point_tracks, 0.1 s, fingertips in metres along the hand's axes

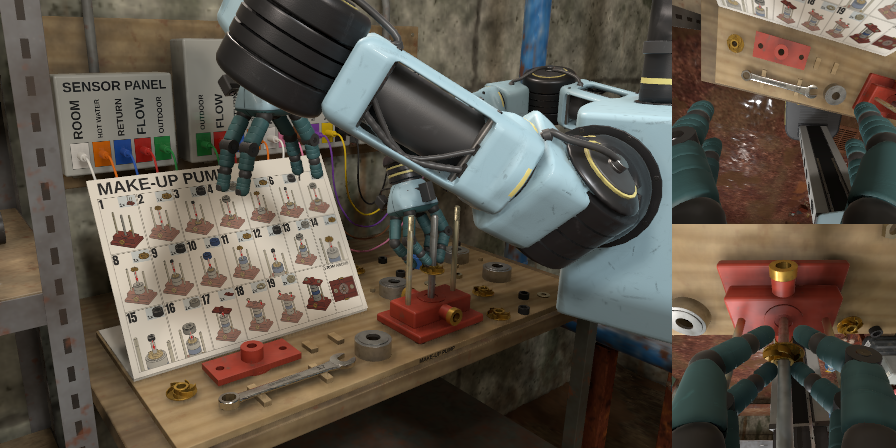R 152 58 1009, 23 97 -4, 81 -17 56, 14, tips 19 -15 131, 19 16 131, -19 14 131, -19 -14 130. L -84 -64 778, 0 96 28, 65 -21 73, 112, tips 19 66 131, 19 -66 131, -19 -66 131, -19 66 131. Base. Camera 464, 0 -96 -28
0: (407.9, 188.6, 1.013)
1: (416.9, 259.3, 0.999)
2: (431.7, 255.2, 1.018)
3 thumb: (0.019, -0.015, 0.131)
4 index: (0.019, 0.016, 0.131)
5 middle: (-0.019, 0.014, 0.131)
6 ring: (-0.019, -0.014, 0.130)
10: (267.9, 79.7, 0.744)
11: (305.8, 166.6, 0.826)
12: (231.9, 182.2, 0.730)
13 thumb: (0.019, 0.066, 0.131)
14 index: (0.019, -0.066, 0.131)
15 middle: (-0.019, -0.066, 0.131)
16 ring: (-0.019, 0.066, 0.131)
base: (0.000, 0.000, 0.000)

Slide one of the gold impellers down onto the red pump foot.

0: (408.2, 210.7, 1.024)
1: (416.5, 281.1, 1.010)
2: (431.3, 276.7, 1.030)
5 middle: (-0.019, 0.020, 0.133)
6 ring: (-0.019, -0.020, 0.133)
10: (267.9, 79.7, 0.745)
11: (305.7, 166.6, 0.826)
12: (231.7, 182.0, 0.731)
